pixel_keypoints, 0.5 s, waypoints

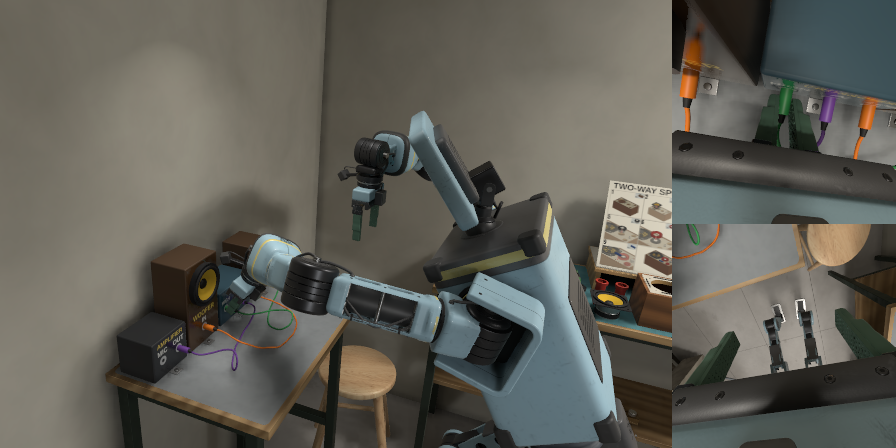R 79 13 1301, -6 93 36, 42 -30 86, 110. L -276 225 1299, -50 72 48, 38 -32 87, 13. Camera 742, 6 -93 -36

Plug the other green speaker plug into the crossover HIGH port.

R532442500 L417579498403617504393630492
